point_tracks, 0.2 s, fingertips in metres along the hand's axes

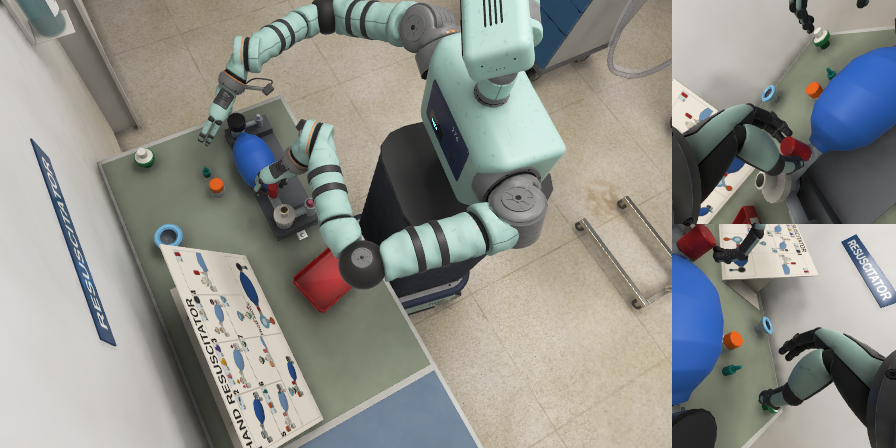R -298 -222 1172, -48 47 74, -27 72 -63, 57, tips 12 5 104, 20 74 105, 5 74 105. L -150 -86 1164, -9 39 92, 92 -32 23, 30, tips 13 -18 105, 20 -61 105, 5 -60 105. Base. Camera 1156, 8 -38 -92
0: (226.4, 97.4, 1.083)
1: (217.4, 120.9, 1.197)
2: (203.4, 140.2, 1.148)
3 thumb: (0.012, 0.005, 0.104)
4 index: (0.020, 0.074, 0.105)
5 middle: (0.005, 0.074, 0.105)
10: (270.2, 161.1, 1.054)
11: (281.7, 183.5, 1.170)
12: (261.7, 189.8, 1.158)
13 thumb: (0.013, -0.018, 0.105)
14 index: (0.020, -0.061, 0.105)
15 middle: (0.005, -0.060, 0.105)
base: (0.000, 0.000, 0.000)

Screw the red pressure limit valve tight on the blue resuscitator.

0: (226.4, 97.4, 1.083)
1: (217.4, 120.9, 1.196)
2: (203.4, 140.3, 1.148)
3 thumb: (0.012, 0.004, 0.104)
10: (270.0, 161.5, 1.056)
11: (281.1, 184.1, 1.171)
12: (262.2, 190.0, 1.160)
13 thumb: (0.013, -0.021, 0.105)
14 index: (0.020, -0.059, 0.105)
15 middle: (0.005, -0.057, 0.105)
